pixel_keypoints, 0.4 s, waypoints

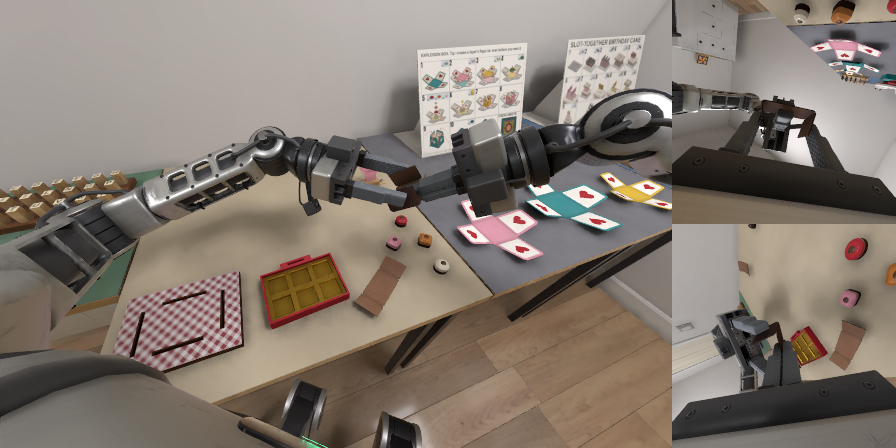R 115 -46 344, -78 22 58, 55 68 48, 1. L 95 -61 338, 95 27 -13, 29 -70 65, 62. Base. Head 17 46. Camera 1181, 0 -69 -72

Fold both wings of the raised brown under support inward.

R667411503566434479580473525 L486402479565410469560452486 B500500500
